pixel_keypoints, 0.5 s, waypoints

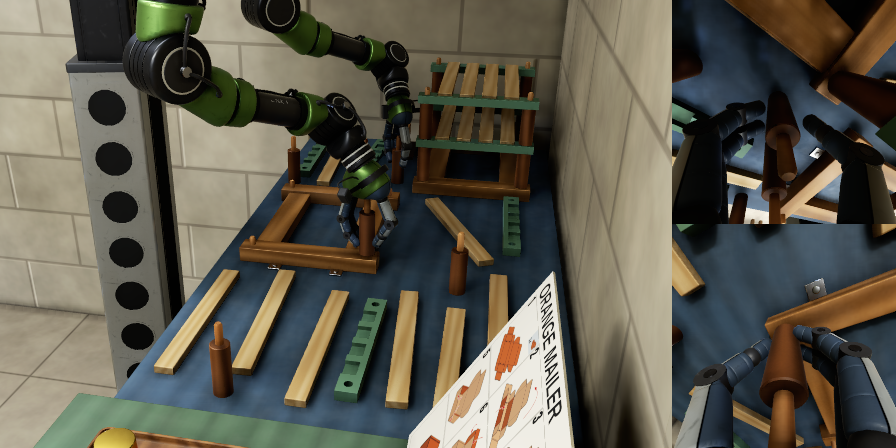R 59 27 1406, 3 91 41, -88 -17 45, 20, tips 0 -19 144, 12 18 146, -12 18 146. L 151 -158 1807, 2 94 34, 28 32 -91, 39, tips 0 29 145, 12 -28 146, -12 -28 146. Base. Camera 688, 0 -91 -43

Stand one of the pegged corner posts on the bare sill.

R528448507535537509523533504t500520491i500483494m500482494 L560344506566422505556411508t500500500i500500500m500500500 B500500500
